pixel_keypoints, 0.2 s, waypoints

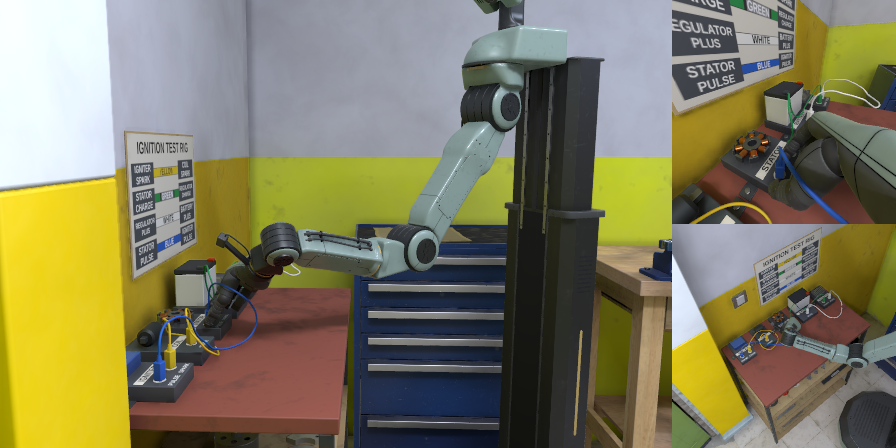R -271 197 1210, -57 82 6, -13 -16 98, 18, tips 20 29 149, 22 80 149, 8 53 85, -13 49 76. Base. Camera 413, 0 -99 -14

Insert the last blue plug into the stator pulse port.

R408563501377634498378624504t500496500i497509500m500499505r500499503 B500500500
